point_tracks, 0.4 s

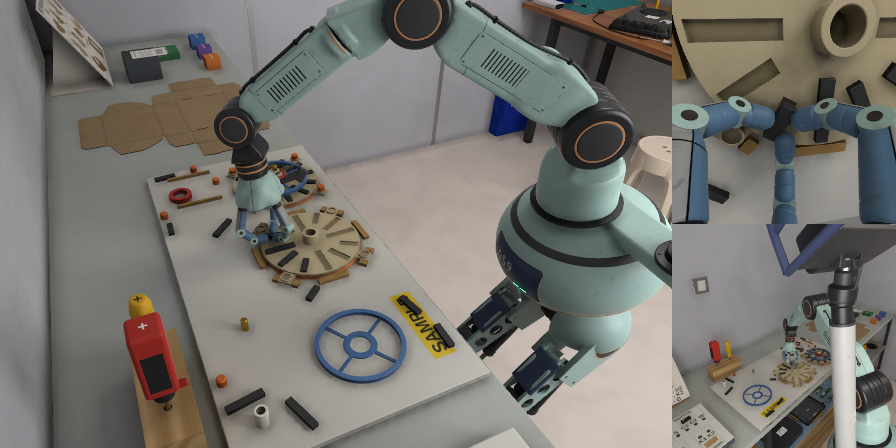R -127 30 1049, 17 83 53, -12 55 -83, 16, tips 0 -17 132, 13 8 132, -13 8 132. Base. Camera 678, 0 -80 -60
0: (256.7, 185.8, 0.985)
1: (273.3, 233.0, 1.064)
2: (269.4, 243.2, 1.034)
3: (0.000, -0.017, 0.132)
4: (0.013, 0.008, 0.132)
5: (-0.013, 0.008, 0.132)
base: (0.000, 0.000, 0.000)

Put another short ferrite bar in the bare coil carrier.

0: (256.6, 185.8, 0.985)
1: (273.6, 231.9, 1.067)
2: (268.8, 244.4, 1.031)
3: (0.000, -0.020, 0.132)
4: (0.016, 0.010, 0.132)
5: (-0.016, 0.010, 0.132)
